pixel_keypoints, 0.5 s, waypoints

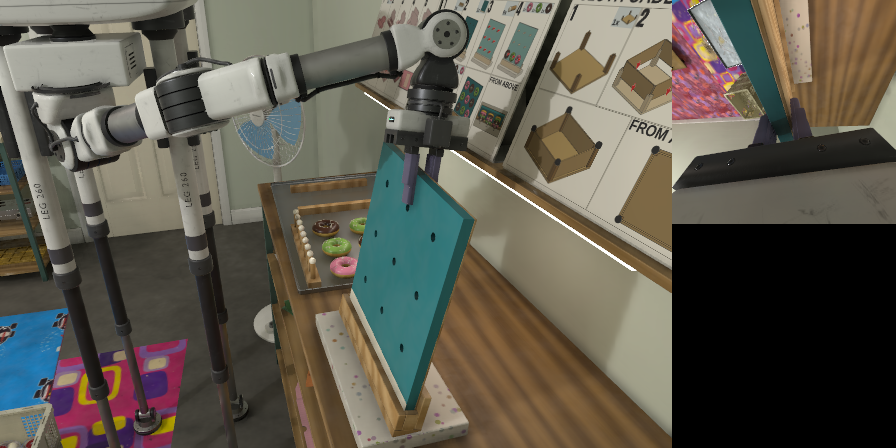R 121 -41 734, -11 97 21, 96 4 29, 19. Base. Camera 1430, -2 -90 -44

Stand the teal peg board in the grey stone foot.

R587341515570461516582462509 B500500500
